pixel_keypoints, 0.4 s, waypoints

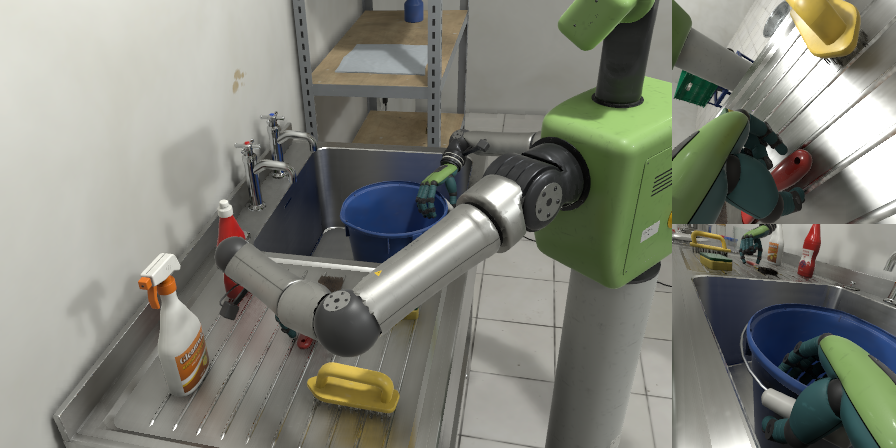R 282 -30 1740, 7 100 -3, -86 4 -51, 51, tips 15 14 124, 21 80 125, 4 80 125, -12 81 122, -27 82 109. L -59 216 1272, 13 71 69, -96 -7 26, 26, tips 15 -18 124, 15 -76 126, 6 -43 75, -10 -40 67, -22 -39 60. Camera 1763, -7 -84 -53

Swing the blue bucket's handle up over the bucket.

R601417499615483500593484497t500500500i500501500m500500500r500500500l500501500 L458607502460663501479667502t500500501i500501499m500500500l501501499
